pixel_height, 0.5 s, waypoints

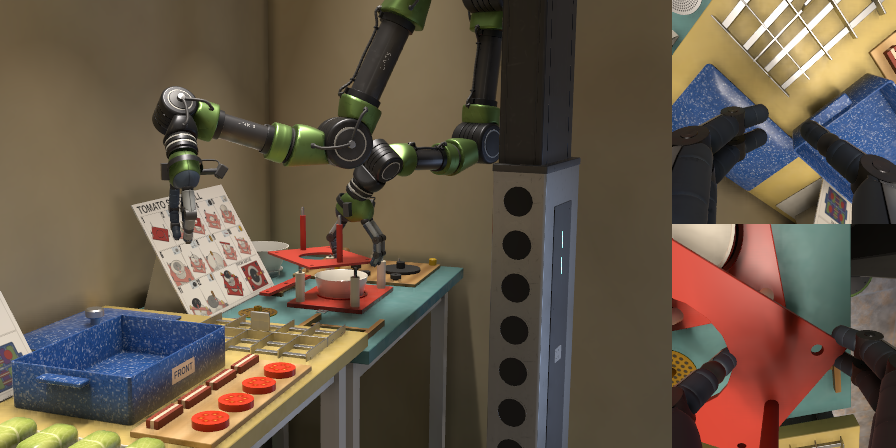R 46 402 1998, 4 100 -2, 90 -5 -44, 77, tips 0 -47 145, 12 48 146, -12 48 146. L -283 283 1648, 0 100 0, 36 0 -93, 27, tips 0 23 145, 12 -21 147, -12 -21 147. Base. Camera 536, 0 16 99, 100 0 0

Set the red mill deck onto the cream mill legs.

R345253136502575501485t500537492i500469496m500468495 L184232253500500500499t500500501i500500500m500500500 B500500500
